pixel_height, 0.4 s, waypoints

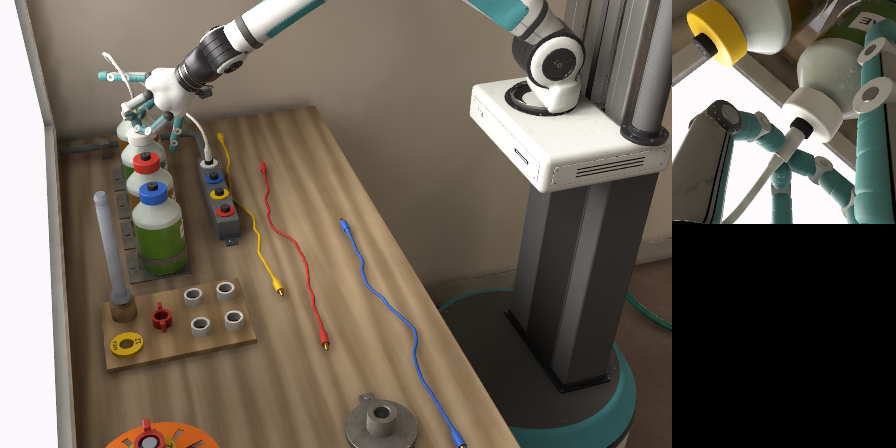R -402 802 1453, -76 64 8, -13 -2 -99, 8, tips 0 -12 132, 97 -32 142, 2 12 131, -9 8 128, -100 -32 140. Base. Camera 998, 0 59 81, 100 0 0

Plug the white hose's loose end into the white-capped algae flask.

R132119197500501498492t500515488i503499498m497487491r510490494l500500500 B500500500
